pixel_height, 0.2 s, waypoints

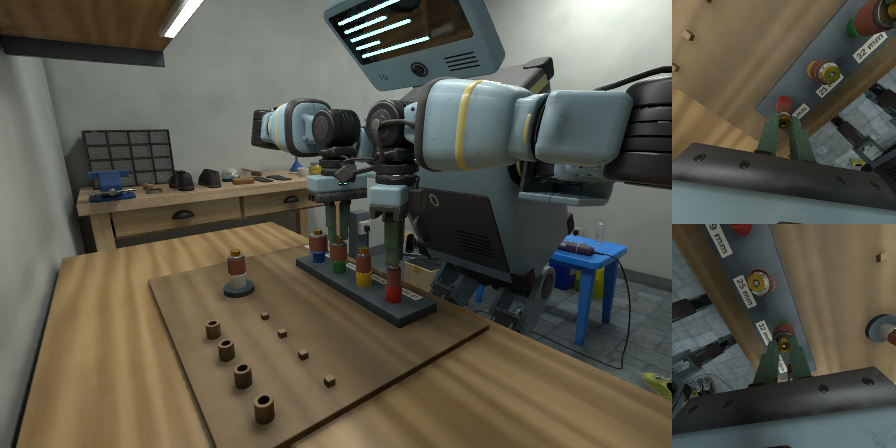R 0 197 667, 0 100 0, -89 -1 -46, 16. L 92 196 535, 0 100 0, 45 0 89, 16. Base. Camera 308, -1 25 97, 100 3 0

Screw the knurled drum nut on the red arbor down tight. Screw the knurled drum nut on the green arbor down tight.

R337233111499552501493 L393254112500514500494
